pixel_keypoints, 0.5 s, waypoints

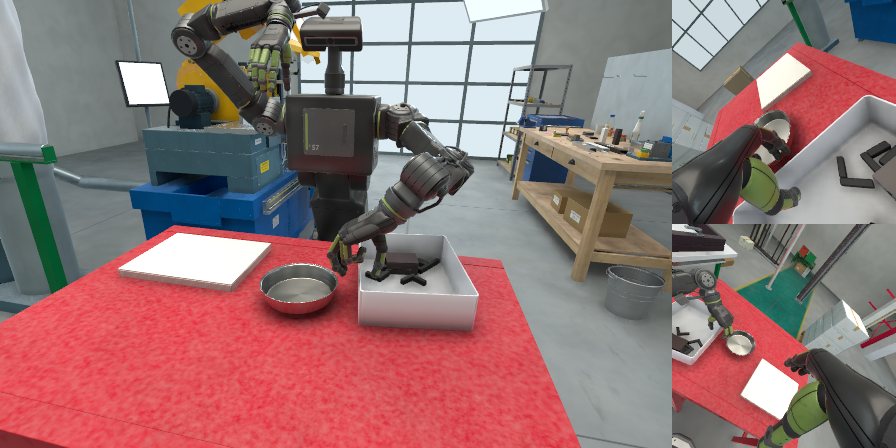R -135 -324 853, -1 93 36, -22 35 -91, 96, tips 15 -12 123, 21 106 124, 4 106 125, -13 107 122, -28 104 102. L 45 89 708, -2 93 36, 98 8 -16, 46, tips 15 -16 124, 24 -77 125, 6 -77 125, -10 -40 65, -22 -40 58. Camera 399, 1 -93 -36

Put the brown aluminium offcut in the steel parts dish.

R440208500450294500432294500 L526462486538553488507549487t500500500i500500500m500500500r500500501l501501501
